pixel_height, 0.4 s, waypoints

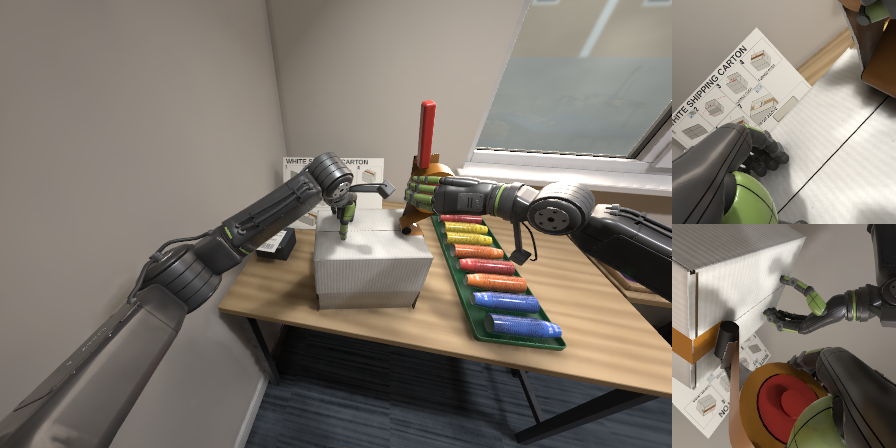R 234 265 464, -1 24 97, -99 13 -5, 96, tips 17 -9 123, 21 112 122, 4 108 125, -12 104 123, -28 101 104. L 28 371 470, 0 100 1, -21 1 -98, 61, tips 14 -9 124, 21 -85 125, 4 -86 125, -13 -86 122, -28 -88 109. Base. Head -5 38. Camera 619, 0 61 79, 100 0 0

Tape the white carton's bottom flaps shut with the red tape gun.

R420194347499500499492t494521501i498464507m500486501r503491502l500500500 L346227239500499500499t504499500i500500501m500499501r500500500l500502500 B500500500 E495500
